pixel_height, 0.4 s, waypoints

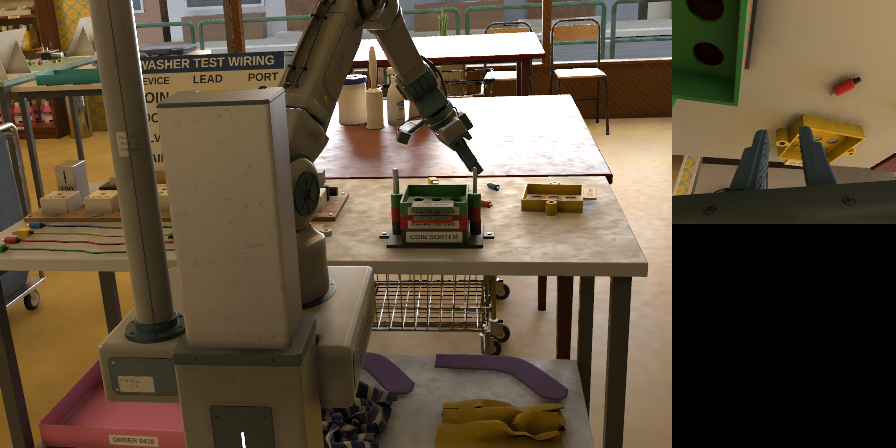R 265 440 1675, 52 85 7, -15 1 99, 26. Camera 560, -2 31 95, 100 6 0

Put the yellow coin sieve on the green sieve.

R497161114502437500500
